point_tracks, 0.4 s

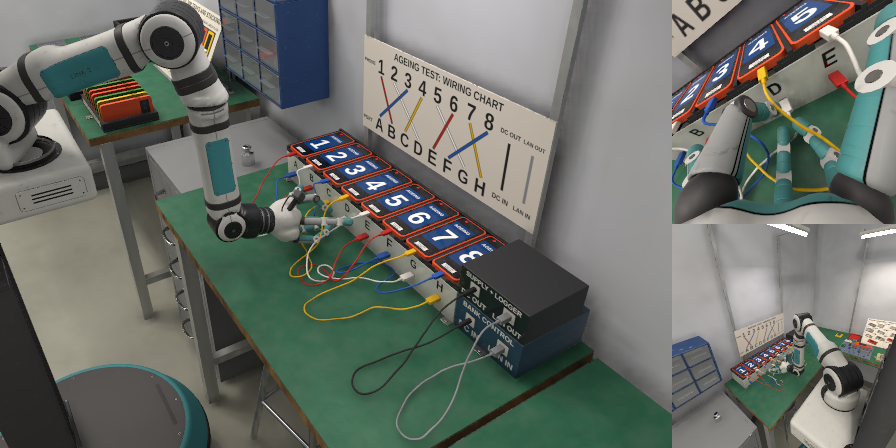R -25 -13 1444, 84 -3 55, -18 93 33, 22, tips 0 -19 147, 113 -36 129, 11 15 147, -11 15 147, -112 -37 129. Base. Camera 861, -1 -82 -57
0: (279.8, 218.9, 1.378)
1: (326.1, 209.1, 1.437)
2: (323.1, 225.5, 1.451)
3: (0.000, -0.019, 0.147)
4: (0.113, -0.036, 0.129)
5: (0.011, 0.015, 0.147)
6: (-0.011, 0.015, 0.147)
7: (-0.112, -0.037, 0.129)
base: (0.000, 0.000, 0.000)

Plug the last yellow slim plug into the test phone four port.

0: (285.9, 216.9, 1.384)
1: (331.7, 207.1, 1.443)
2: (328.6, 223.7, 1.457)
5: (0.012, 0.016, 0.147)
6: (-0.012, 0.016, 0.147)
7: (-0.113, -0.037, 0.129)
